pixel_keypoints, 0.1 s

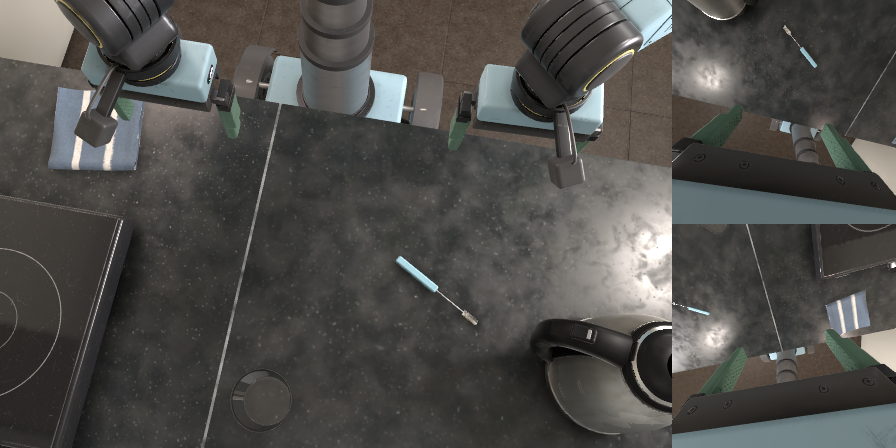R -172 -117 676, 0 29 96, -98 -17 5, 110. L 194 -88 693, 0 29 96, -99 -13 4, 110. Camera 916, 0 -29 -96

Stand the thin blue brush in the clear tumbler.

R311251500 L693349529609416521714419528
